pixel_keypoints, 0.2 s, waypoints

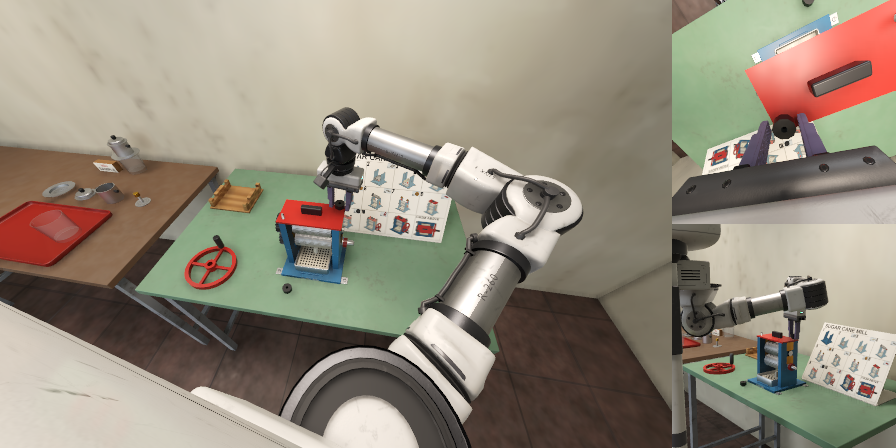R 11 -57 645, 0 67 74, -94 -25 22, 38. Base. Camera 670, 0 -68 -73

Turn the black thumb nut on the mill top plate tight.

R504416500512467516493472484 B500500500
